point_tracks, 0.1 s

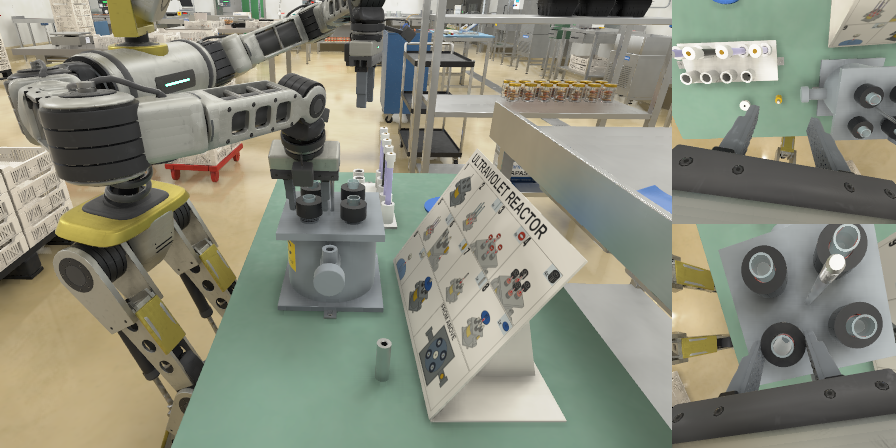R -48 -38 785, 2 68 73, 100 3 -6, 47. L 64 -274 958, 0 89 45, -28 43 -86, 58. Base. Camera 523, 1 -89 -45
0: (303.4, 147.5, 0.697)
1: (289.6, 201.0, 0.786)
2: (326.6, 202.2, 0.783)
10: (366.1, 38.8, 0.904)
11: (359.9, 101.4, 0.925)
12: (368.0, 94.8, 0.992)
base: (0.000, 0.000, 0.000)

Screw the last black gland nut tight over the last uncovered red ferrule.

0: (292.1, 146.2, 0.702)
1: (294.0, 198.2, 0.797)
2: (320.9, 204.6, 0.773)
10: (366.2, 39.0, 0.905)
11: (360.1, 101.6, 0.925)
12: (368.1, 94.9, 0.992)
